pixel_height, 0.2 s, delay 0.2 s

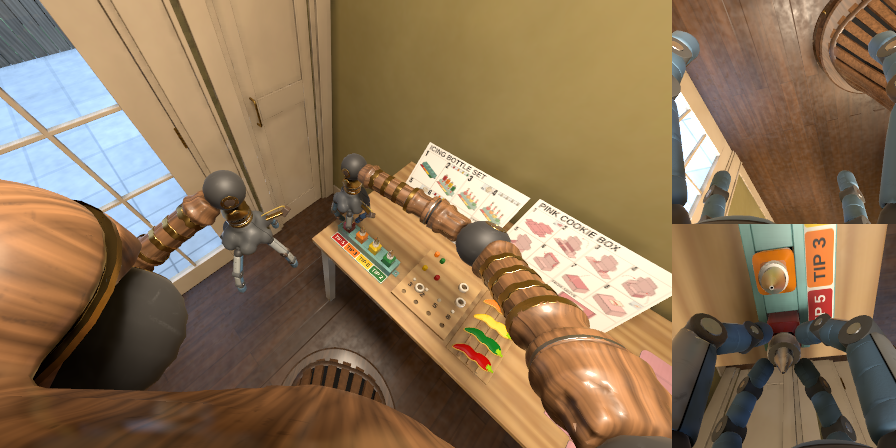R 59 826 580, 1 100 0, -99 1 15, 39, tips 0 -29 179, 29 0 179, 0 29 179, -29 0 179. L -228 667 341, 0 100 -1, 96 0 -29, 195, tips 0 110 179, 110 0 179, 0 -110 179, -110 0 179. Base. Camera 935, 0 83 56, 100 0 0

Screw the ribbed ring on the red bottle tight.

R349218110499409500501t500501500i500500500m500500500r500500500 L259253268500500500500 B500500500
